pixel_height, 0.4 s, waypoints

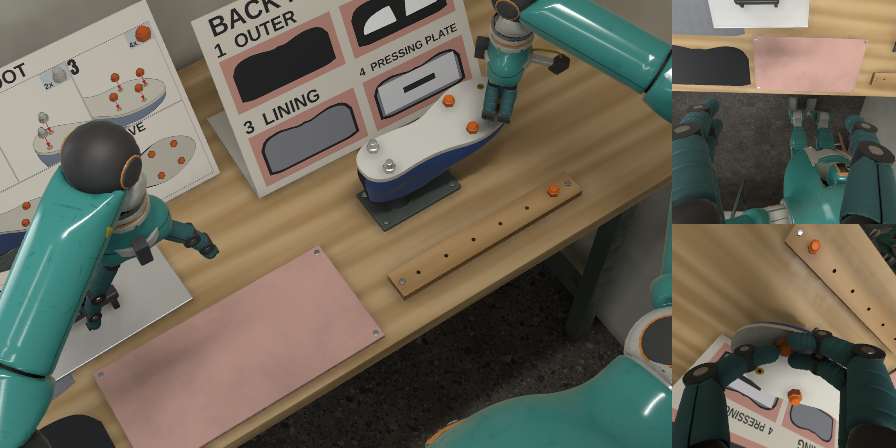R 195 1248 961, 0 100 0, -26 0 -97, 7, tips 0 -13 129, 12 11 130, -12 11 132. L -246 1029 559, 0 100 0, 86 0 52, 126, tips 0 75 145, 12 -74 147, -12 -74 147. Base. Camera 1386, -3 85 52, 100 4 0

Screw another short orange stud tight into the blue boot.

R500104137499610500493t500504497i500495498m500493496 L148279357
